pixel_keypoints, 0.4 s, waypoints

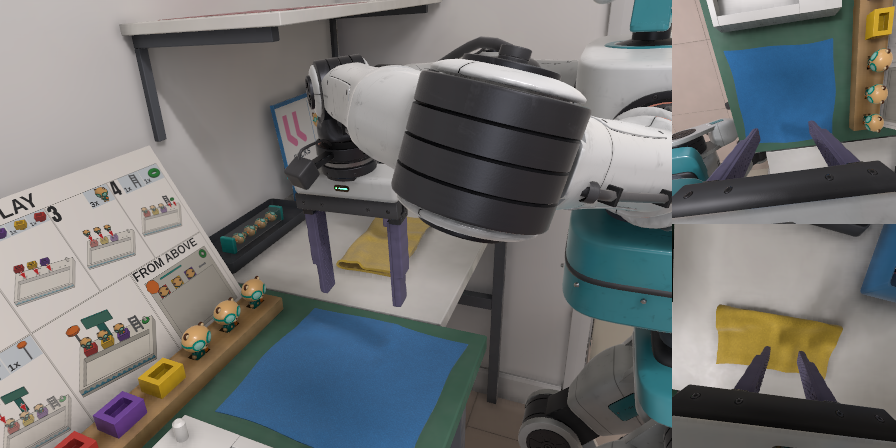R 116 -18 1024, 8 91 40, 38 -40 84, 50. L 34 82 665, 11 88 47, -89 -11 43, 90. Base. Camera 459, -8 -91 -40

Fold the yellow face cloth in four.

R545396499541493499552473499 L516469500 B500500500
